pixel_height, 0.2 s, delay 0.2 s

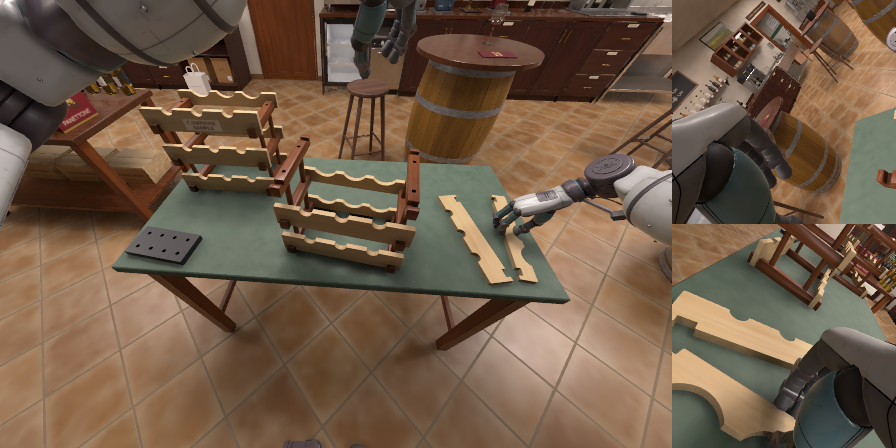R 558 572 454, -4 100 1, -98 -4 18, 22, tips 22 34 153, 29 77 154, 6 77 154. L 81 128 512, 6 91 42, -80 30 -52, 43, tips 21 -26 153, 30 -89 155, 6 -90 155. Base. Head 5 50. Camera 593, 0 77 64, 100 0 0

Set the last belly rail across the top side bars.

R510227033500500501485t502528491i500484494m500491496 L385062460505498498506t500503500i500497500m500497500 B500500500 E500500
